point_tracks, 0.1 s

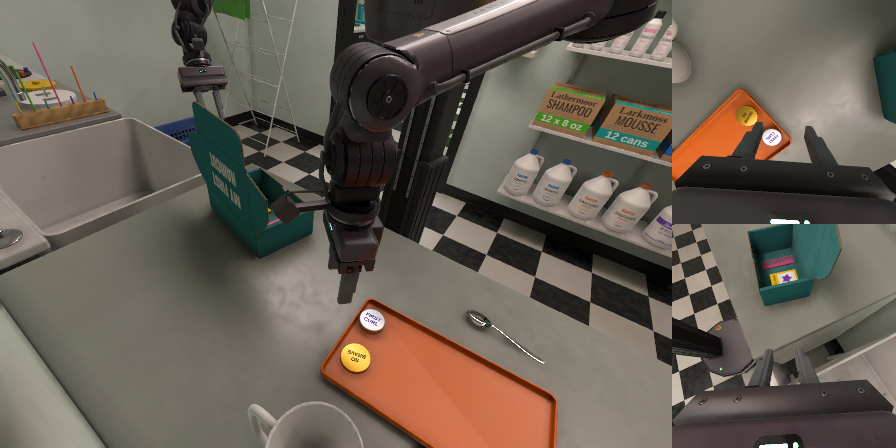R -325 -287 840, 24 96 15, -83 28 -48, 30. L 6 84 489, -11 78 62, -22 -63 75, 59. Base. Camera 475, 9 -78 -62
0: (199.0, 68.6, 0.822)
1: (222.1, 114.1, 0.852)
2: (203.0, 116.3, 0.828)
10: (349.2, 216.4, 0.415)
11: (333.4, 259.3, 0.519)
12: (344.9, 297.9, 0.460)
base: (0.000, 0.000, 0.000)

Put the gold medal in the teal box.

0: (199.1, 68.6, 0.822)
1: (222.2, 114.1, 0.852)
2: (203.0, 116.3, 0.828)
10: (370.9, 243.5, 0.380)
11: (353.6, 283.9, 0.485)
12: (361.3, 329.5, 0.424)
